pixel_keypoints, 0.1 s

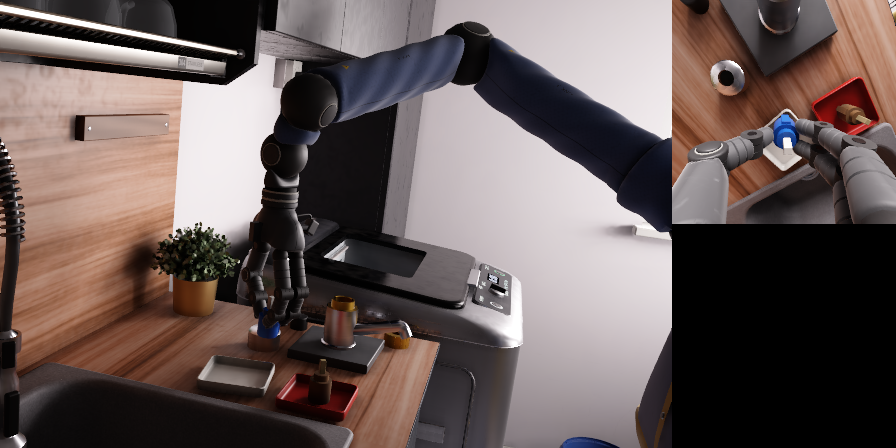R -112 146 1180, -11 98 16, 64 20 -74, 25, tips 0 -24 176, 15 23 178, -15 23 178. Camera 490, 11 -98 -19

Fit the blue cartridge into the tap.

R455507517441607509456613526t500512496i500489497m500490497
